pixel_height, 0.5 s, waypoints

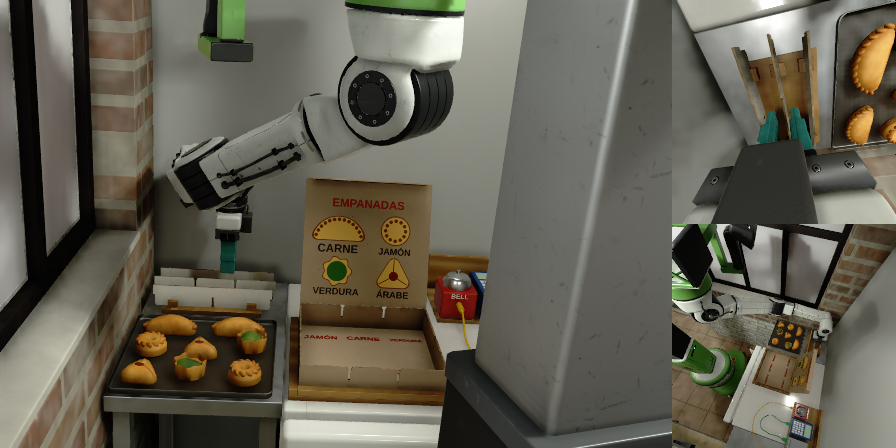R -182 609 1457, -1 100 1, 4 1 -100, 20. Base. Camera 696, 2 33 94, 100 -7 0

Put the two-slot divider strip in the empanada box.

R226282047500500500500 B500500500
